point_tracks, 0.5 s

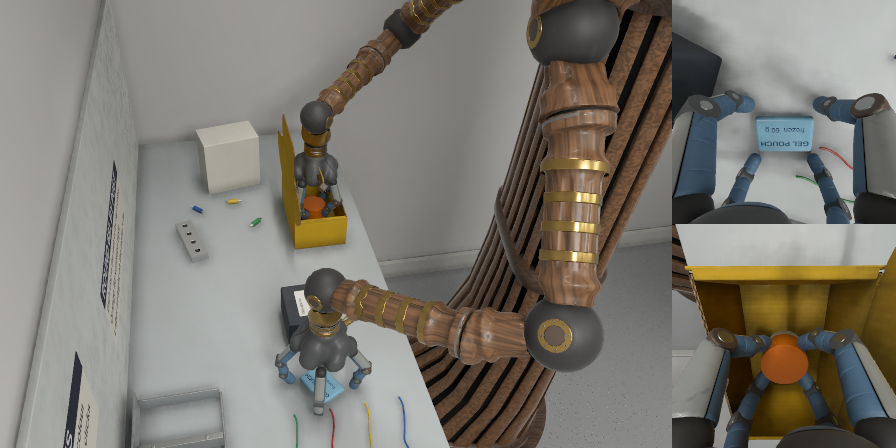R -63 -51 1655, -5 76 65, -84 -38 38, 58, tips 0 -38 178, 39 0 178, -1 40 178, -39 0 178. L -30 333 1268, -4 75 66, 100 8 -2, 114, tips 0 67 179, 68 0 179, 0 -67 179, -67 0 179. Base. Camera 1100, 5 -76 -65
0: (313.8, 169.6, 1.577)
1: (324.2, 209.9, 1.640)
2: (301.2, 199.5, 1.670)
3: (0.000, -0.038, 0.178)
4: (0.039, 0.000, 0.178)
5: (-0.001, 0.040, 0.178)
6: (-0.039, 0.000, 0.178)
10: (322.7, 344.2, 1.189)
11: (352.4, 381.6, 1.266)
12: (289.9, 376.3, 1.269)
13: (0.000, 0.067, 0.179)
14: (0.068, 0.000, 0.179)
15: (0.000, -0.067, 0.179)
16: (-0.067, 0.000, 0.179)
base: (0.000, 0.000, 0.000)

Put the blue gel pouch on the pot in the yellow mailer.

0: (313.7, 170.8, 1.580)
1: (322.9, 210.6, 1.644)
2: (302.0, 201.1, 1.671)
3: (0.000, -0.039, 0.178)
4: (0.040, 0.000, 0.178)
5: (-0.001, 0.041, 0.178)
6: (-0.040, 0.000, 0.178)
10: (322.7, 344.4, 1.189)
11: (350.1, 381.6, 1.266)
12: (292.2, 376.6, 1.269)
13: (0.000, 0.062, 0.179)
14: (0.063, 0.000, 0.179)
15: (0.000, -0.062, 0.179)
16: (-0.062, 0.000, 0.179)
